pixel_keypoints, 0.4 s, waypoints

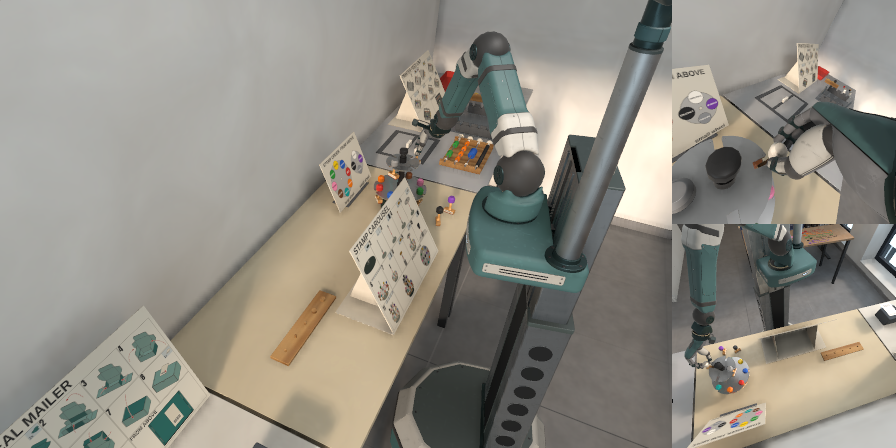R 308 -277 1861, -33 70 63, 24 -59 78, 20, tips 16 28 125, 24 64 125, 7 64 125. Base. Camera 1139, 1 -79 -61

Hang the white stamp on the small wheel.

R590352493576395496576390490t500511497i499496499m500494498 B500500500
